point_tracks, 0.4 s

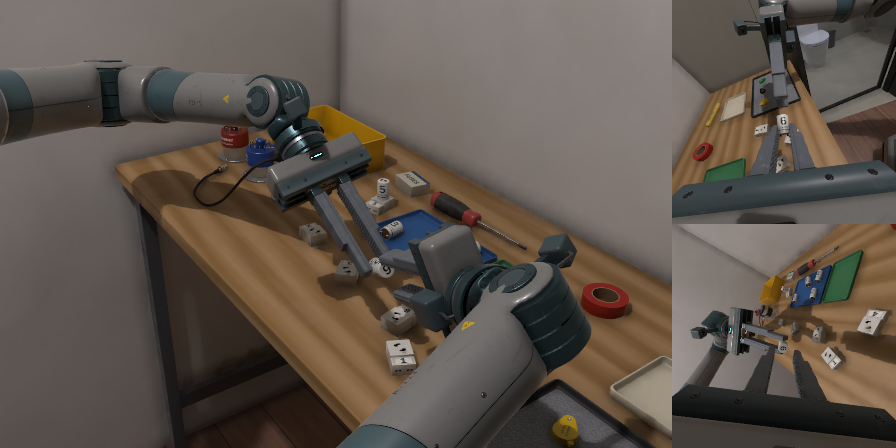R 73 59 812, -33 -6 94, 37 91 19, 33. L 47 46 878, 49 81 -32, -86 40 -31, 20. Camera 1392, 1 -87 -49
0: (449.4, 290.1, 0.699)
1: (390.2, 253.6, 0.807)
2: (406.8, 295.1, 0.817)
10: (325.5, 183.5, 0.916)
11: (359.4, 267.2, 0.872)
12: (386.4, 253.8, 0.884)

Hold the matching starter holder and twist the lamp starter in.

0: (446.9, 289.2, 0.704)
1: (388.3, 253.5, 0.812)
2: (405.1, 294.7, 0.822)
10: (325.9, 184.2, 0.916)
11: (365.2, 264.8, 0.873)
12: (379.1, 258.1, 0.879)
